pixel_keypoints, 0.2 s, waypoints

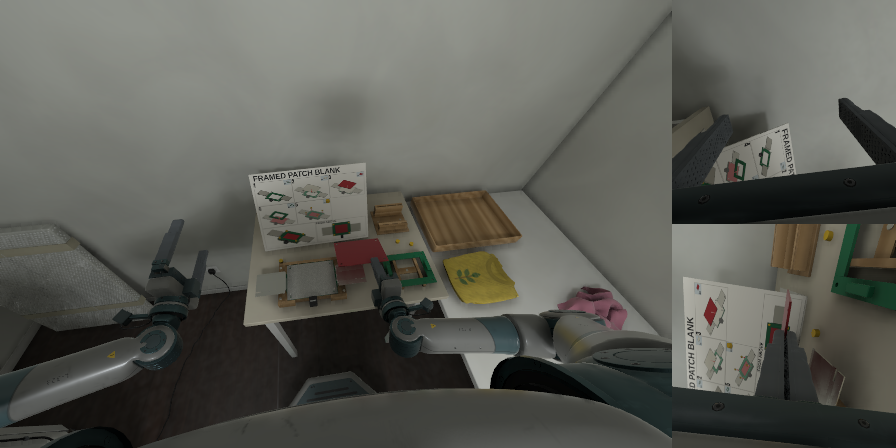R 127 126 751, -13 -52 84, 5 85 53, 2. L -388 45 614, -15 -77 63, 0 -63 -77, 128. Base. Head -8 51. Camera 856, 0 -63 -78

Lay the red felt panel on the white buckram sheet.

R529622502521571492520574487 L343585500 B500500500
